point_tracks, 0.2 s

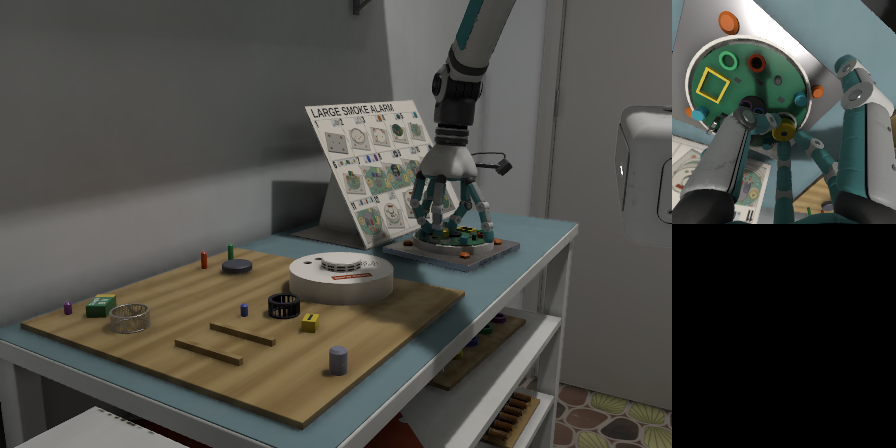R 192 5 1127, -8 98 18, -85 3 -52, 25, tips 0 -20 146, 89 -29 145, 12 16 147, -12 17 146, -97 -32 142. Base. Camera 326, 0 -97 -23
0: (447.9, 160.0, 1.106)
1: (449.9, 225.5, 1.139)
2: (431.1, 226.2, 1.115)
3: (0.000, -0.020, 0.146)
4: (0.089, -0.029, 0.145)
5: (0.012, 0.016, 0.147)
6: (-0.012, 0.017, 0.146)
7: (-0.097, -0.032, 0.142)
base: (0.000, 0.000, 0.000)

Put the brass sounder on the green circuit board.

0: (448.2, 162.3, 1.107)
1: (447.0, 227.9, 1.136)
2: (434.3, 228.3, 1.120)
3: (0.000, -0.009, 0.141)
5: (0.006, 0.008, 0.142)
6: (-0.006, 0.009, 0.141)
7: (-0.100, -0.033, 0.141)
